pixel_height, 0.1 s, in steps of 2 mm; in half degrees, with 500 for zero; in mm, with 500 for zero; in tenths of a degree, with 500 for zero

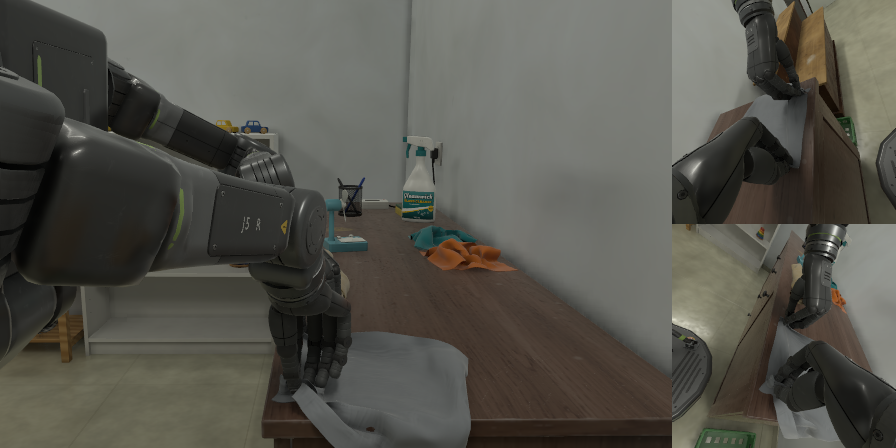R -40 282 568, 0 100 0, 23 0 97, 0, tips 16 39 124, 22 54 126, 4 53 125, -12 48 121, -27 50 109. L -46 282 715, 5 100 3, -56 1 83, 0, tips 9 -42 124, 18 -48 125, 3 -49 126, -12 -47 122, -28 -49 109. Base. Camera 1108, 0 18 98, 100 -1 0

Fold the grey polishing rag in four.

R281376412500500500500t502519493i498488495m500495498r500500500l500500500 L287327412500500500500t508480492i501511495m501507496r500499500l500499500 B500500500
